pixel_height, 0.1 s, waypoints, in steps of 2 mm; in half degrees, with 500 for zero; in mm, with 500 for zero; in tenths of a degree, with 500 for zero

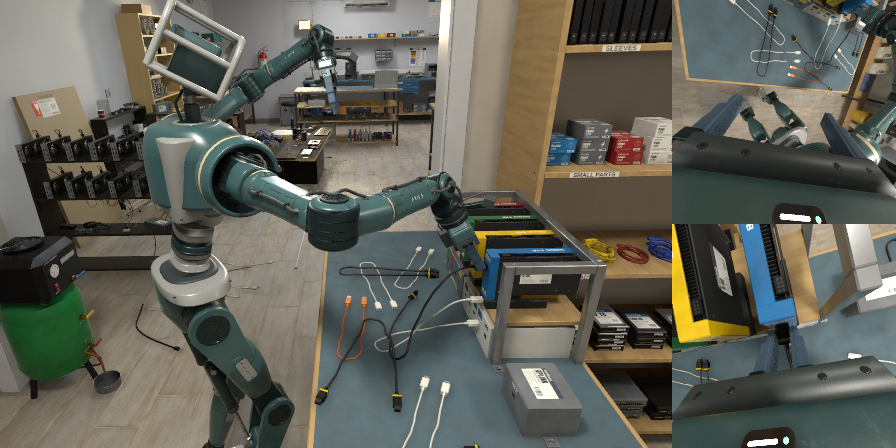R 312 480 885, 51 86 -1, -3 0 -100, 17. L -10 185 1342, 16 90 -41, -9 -40 -91, 110. Base. Camera 1514, -1 39 92, 100 3 0

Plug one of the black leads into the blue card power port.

R477261517500499501510 L333104665500500500500 B500500500
